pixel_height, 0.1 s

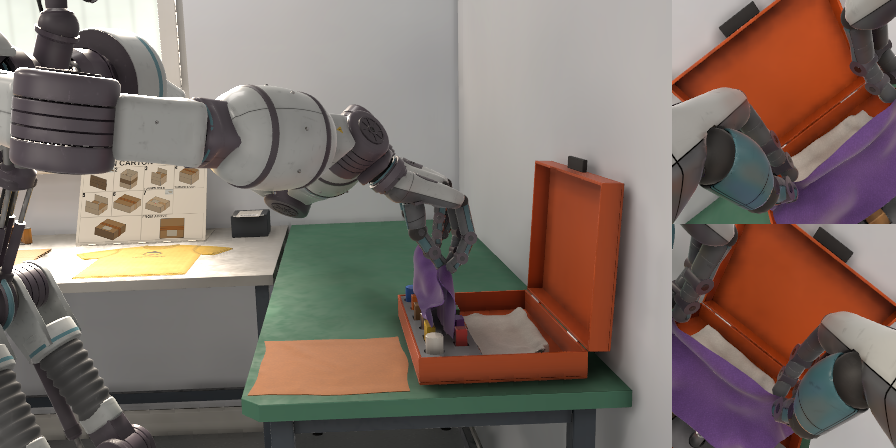R 169 282 1173, 16 99 3, 97 -17 19, 0, tips 23 52 152, 30 72 153, 5 64 154. L 172 279 1342, 16 99 -3, -97 16 16, 0, tips 21 -46 155, 30 -63 155, 6 -60 154. Camera 461, -1 18 98, 100 4 0

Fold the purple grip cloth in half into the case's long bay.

R450266167500500499500t500506498i500498499m500497499 L438243170501500499500t502482495i499511496m500504498
